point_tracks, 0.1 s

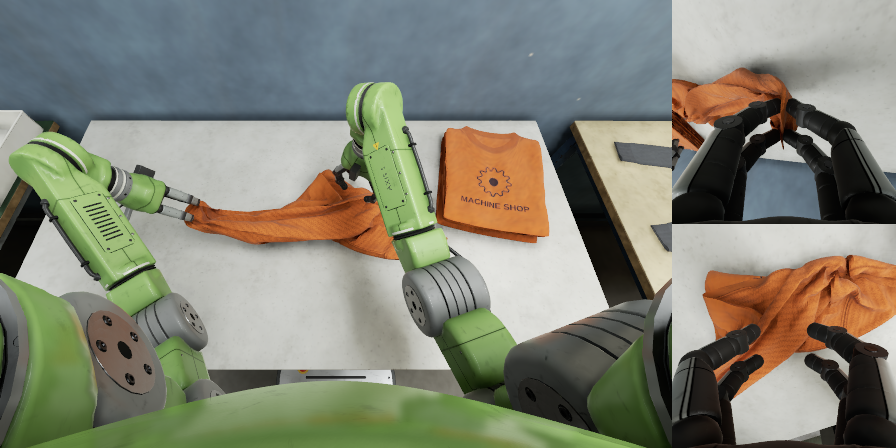R 57 -90 733, -2 38 93, 85 50 -18, 46, tips 19 -31 146, 18 31 146, -18 30 146, -18 -31 147. L -333 -35 696, 37 22 91, -89 -21 41, 0, tips 19 8 148, 18 -8 149, -18 -10 148, -18 6 148. Base. Head 0 63. Camera 775, 0 -45 -89
0: (364.7, 155.7, 0.622)
1: (347.1, 178.5, 0.739)
2: (371.0, 191.7, 0.727)
3: (0.019, -0.031, 0.146)
4: (0.018, 0.031, 0.146)
5: (-0.018, 0.030, 0.146)
6: (-0.018, -0.031, 0.147)
10: (135.7, 190.7, 0.587)
11: (183.3, 206.6, 0.700)
12: (189.5, 208.2, 0.692)
13: (0.019, 0.008, 0.148)
14: (0.018, -0.008, 0.149)
15: (-0.018, -0.010, 0.148)
16: (-0.018, 0.006, 0.148)
base: (0.000, 0.000, 0.000)
head: (-0.001, 1.101)

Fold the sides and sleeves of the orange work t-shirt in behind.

0: (360.1, 153.7, 0.632)
1: (342.2, 178.4, 0.747)
2: (367.9, 188.0, 0.739)
5: (-0.018, 0.031, 0.146)
6: (-0.018, -0.031, 0.146)
10: (135.6, 190.7, 0.587)
11: (183.3, 206.5, 0.700)
12: (189.4, 208.2, 0.691)
13: (0.019, -0.013, 0.138)
14: (0.018, 0.022, 0.132)
15: (-0.018, 0.017, 0.133)
16: (-0.018, -0.023, 0.132)
